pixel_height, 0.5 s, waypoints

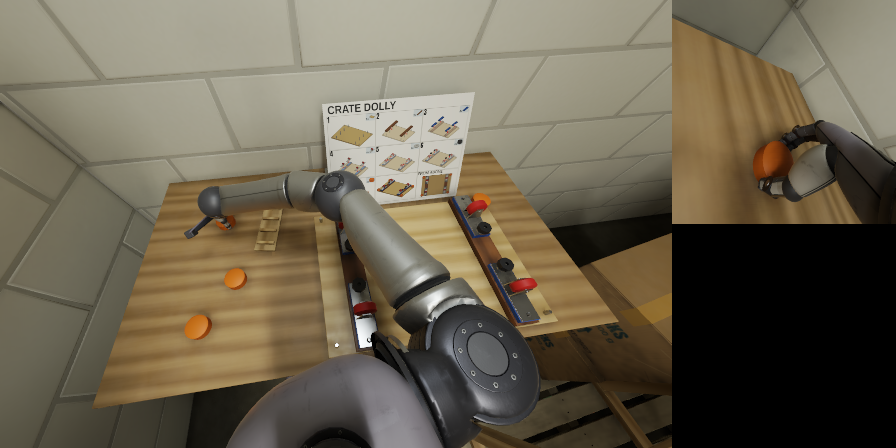R -338 574 381, -1 100 0, -62 0 79, 42, tips 13 12 105, 20 66 105, 6 68 105, -8 34 51. Base. Head -23 57. Camera 592, 0 84 54, 100 0 0

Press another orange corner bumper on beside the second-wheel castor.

R219212054500500499485t503535489i498480496m499481494r500500497 B500500500
